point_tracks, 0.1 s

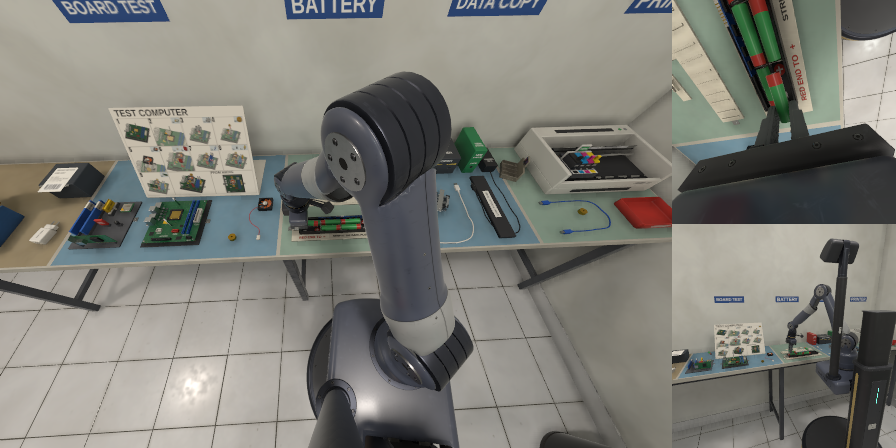R -108 -7 728, -4 41 91, 5 91 -41, 17. Base. Head 5 58. Camera 1479, 0 -53 -85
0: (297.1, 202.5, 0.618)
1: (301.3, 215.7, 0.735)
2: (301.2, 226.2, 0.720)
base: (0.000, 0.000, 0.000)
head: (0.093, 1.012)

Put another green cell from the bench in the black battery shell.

0: (298.0, 204.3, 0.624)
1: (302.4, 217.6, 0.740)
2: (302.1, 226.7, 0.727)
